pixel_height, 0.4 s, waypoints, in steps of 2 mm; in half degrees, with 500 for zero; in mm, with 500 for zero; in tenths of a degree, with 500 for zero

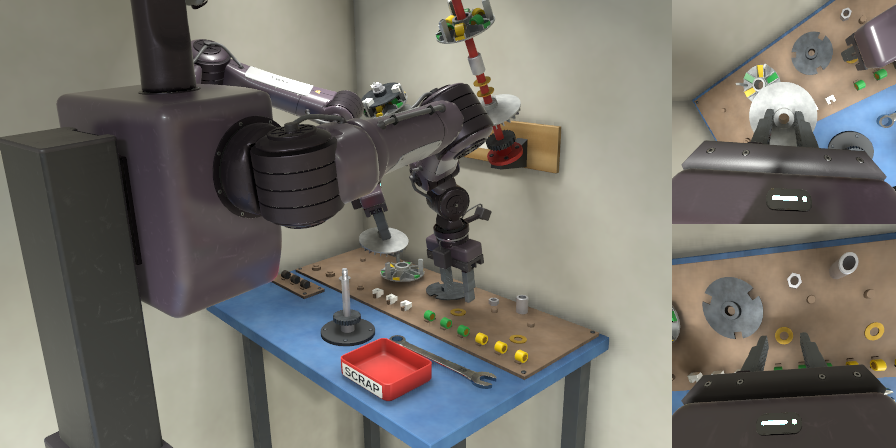R 223 566 1243, 13 99 10, 61 0 -79, 46. L 80 461 1354, 27 94 22, 7 21 -98, 29. Base. Camera 1472, -2 31 95, 100 5 0

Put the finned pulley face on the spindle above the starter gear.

R459292450500500500500 L355227528486454490471 B500500500
